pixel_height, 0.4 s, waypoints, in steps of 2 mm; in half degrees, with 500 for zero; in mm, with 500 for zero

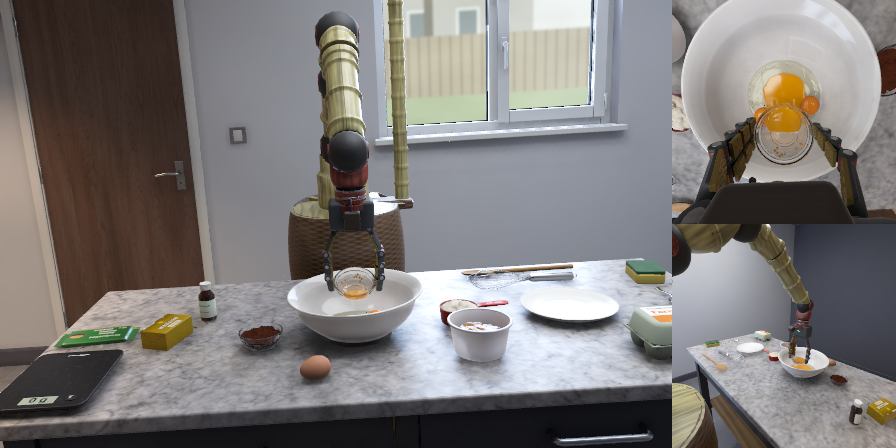R 15 401 1205, 0 100 6, -100 0 -1, 86. Camera 1401, -1 22 98, 100 6 0

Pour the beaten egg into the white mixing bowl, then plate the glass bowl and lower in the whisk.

R354282498468500500496
